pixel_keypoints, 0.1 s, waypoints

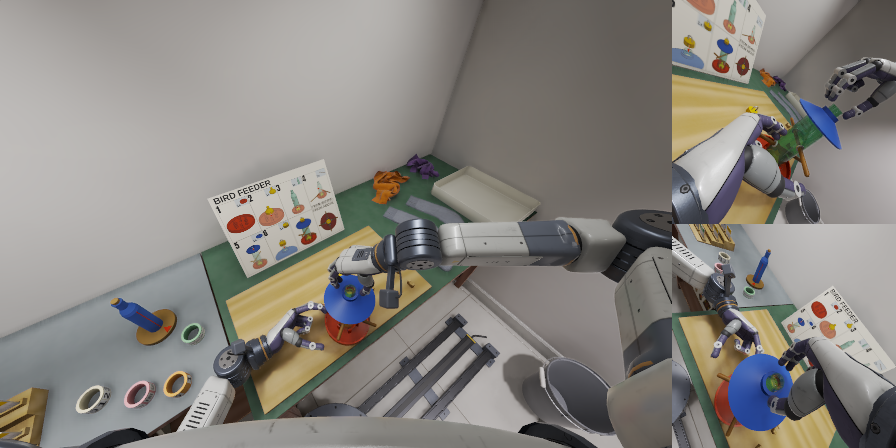R 35 150 540, -1 70 72, -92 -30 27, 48, tips 15 15 124, 24 79 125, 6 78 125, -10 41 60, -21 39 55. L -40 273 593, 99 12 2, -7 72 -69, 78, tips 16 0 125, 24 -93 125, 7 -93 125, -10 -40 66, -22 -39 59. Base. Head -1 47. Camera 732, 0 -68 -73

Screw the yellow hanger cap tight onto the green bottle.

R515531475527589472497569485t500500500i500500500m500500500r500500502l500501502 L439644501482684496486622505t500500500i500501500m500501500r500500500l501500499 B500500501 E501500
